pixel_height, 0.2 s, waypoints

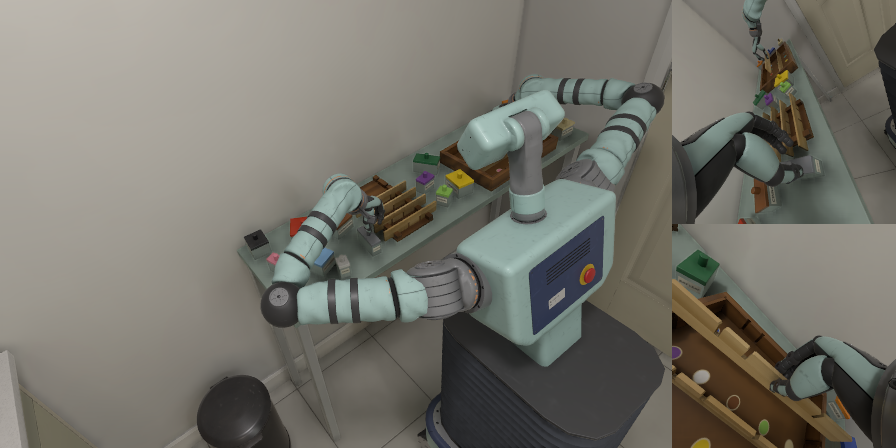R 431 882 1329, 0 100 0, -57 0 82, 0, tips 12 32 105, 21 45 106, 5 46 105. L -8 835 882, -1 100 0, -56 -1 -83, 26, tips 12 -20 105, 20 -59 105, 5 -58 106. Base. Camera 978, -9 68 73, 99 13 0

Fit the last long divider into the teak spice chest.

R497132087501505503499t502511496i498493497m500496498 L372224142500500500499t500500500i500499500m500501500 B500501500
